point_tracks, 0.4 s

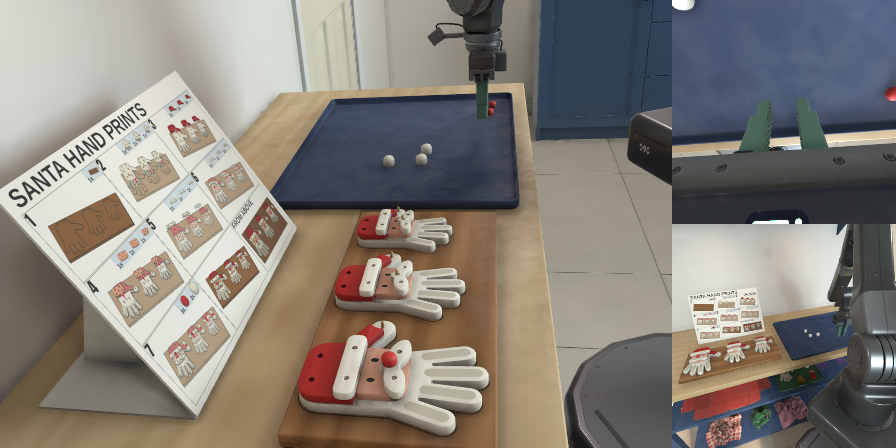R 285 -224 1323, 10 89 45, 21 -46 86, 24. Base. Camera 497, -10 -88 -46
0: (481.4, 46.6, 1.268)
1: (481.1, 112.0, 1.304)
2: (481.6, 104.8, 1.342)
base: (0.000, 0.000, 0.000)

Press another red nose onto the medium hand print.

0: (487.2, 38.2, 1.354)
1: (486.8, 99.7, 1.390)
2: (487.2, 93.1, 1.428)
